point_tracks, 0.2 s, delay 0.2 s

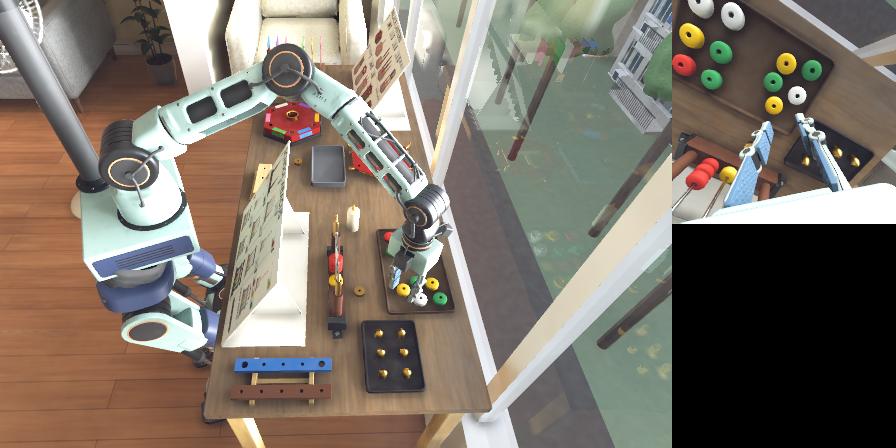R 161 151 1000, -3 65 76, 73 53 -44, 42. Base. Camera 921, 2 -66 -75
0: (411.1, 256.3, 0.910)
1: (392.6, 278.6, 1.014)
2: (413.4, 294.2, 0.987)
base: (0.000, 0.000, 0.000)

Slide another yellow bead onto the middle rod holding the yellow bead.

0: (412.2, 252.5, 0.909)
1: (394.9, 274.3, 1.015)
2: (413.0, 292.0, 0.984)
